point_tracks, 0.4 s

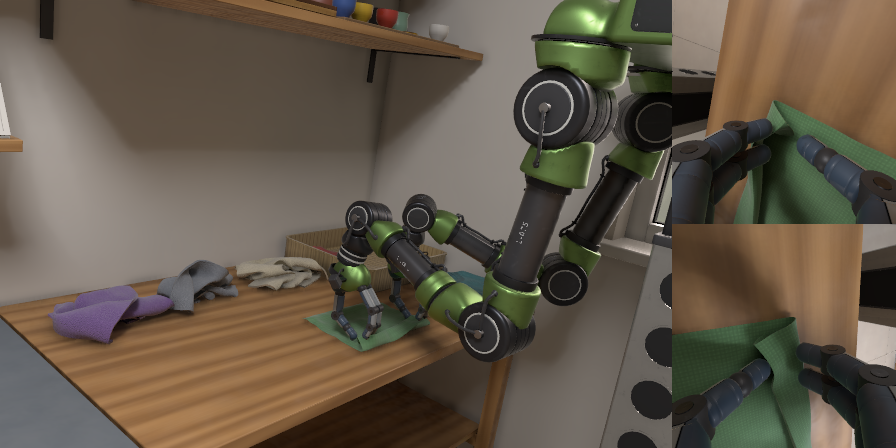R 182 207 1404, 19 98 -6, 71 -18 -68, 21, tips 0 -20 146, 12 18 147, -12 18 146. L 51 223 1259, 19 98 -6, -84 20 50, 19, tips 0 19 146, 12 -18 147, -12 -17 146. Base. Camera 533, 13 -96 -23
0: (403.2, 261.3, 1.411)
1: (406.5, 312.8, 1.418)
2: (420.5, 311.4, 1.390)
3: (0.000, -0.020, 0.146)
4: (0.012, 0.018, 0.147)
5: (-0.012, 0.018, 0.146)
10: (348.2, 273.6, 1.267)
11: (351.3, 331.4, 1.269)
12: (367.6, 329.3, 1.249)
13: (0.000, 0.019, 0.146)
14: (0.012, -0.018, 0.147)
15: (-0.012, -0.017, 0.146)
base: (0.000, 0.000, 0.000)

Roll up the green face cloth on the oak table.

0: (413.5, 255.2, 1.388)
1: (406.3, 305.4, 1.415)
2: (423.8, 308.0, 1.381)
3: (0.000, -0.024, 0.146)
4: (0.012, 0.022, 0.147)
5: (-0.012, 0.022, 0.147)
10: (361.1, 266.5, 1.249)
11: (352.9, 322.7, 1.270)
12: (373.5, 324.7, 1.246)
13: (0.000, 0.023, 0.146)
14: (0.012, -0.022, 0.147)
15: (-0.012, -0.021, 0.146)
